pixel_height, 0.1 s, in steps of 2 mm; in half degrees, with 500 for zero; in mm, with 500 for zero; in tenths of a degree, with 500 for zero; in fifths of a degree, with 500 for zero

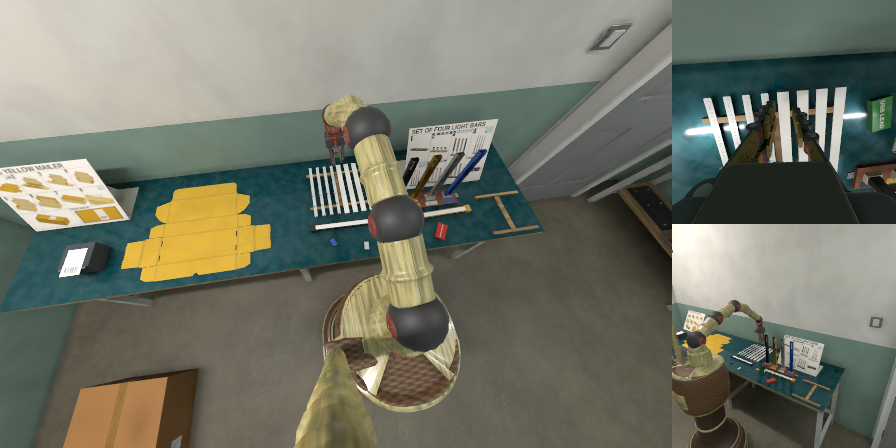R 11 891 788, 8 99 8, 99 -9 13, 26. Base. Head -9 64. Camera 1723, 0 90 43, 100 0 0

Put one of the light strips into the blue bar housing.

R331159406497499509500 B500500500
